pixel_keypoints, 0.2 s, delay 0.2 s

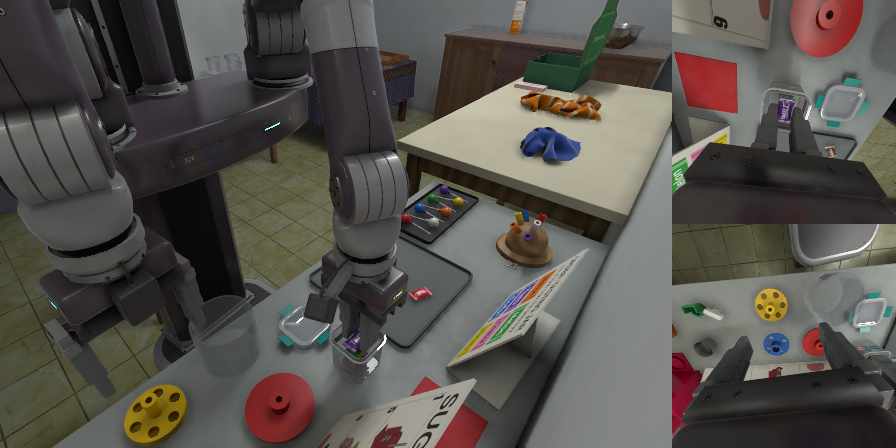R -199 129 381, 0 81 59, 60 -47 64, 94. L 32 146 477, 0 81 58, -73 -40 56, 20. Base. Camera 468, 0 -81 -59

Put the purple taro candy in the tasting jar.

R273553501261737500361628500 L527569510508649517539684500 B500500500
